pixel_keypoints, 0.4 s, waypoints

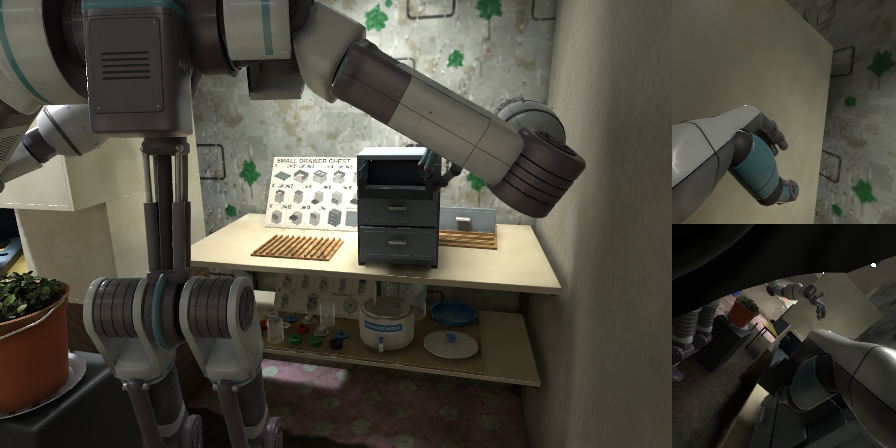R 256 -104 1207, -31 83 46, -94 -35 0, 0, tips 22 49 153, 29 67 154, 6 67 155. L -559 -356 1474, 16 37 92, 72 59 -37, 56, tips 22 -20 153, 30 -96 155, 6 -96 154. Base. Camera 1253, -3 -96 -27

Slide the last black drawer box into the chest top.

R614375543599438541592434541t501521492i500486494m500490495 L306298501334343499318323502t500500500m500500501 B500500500
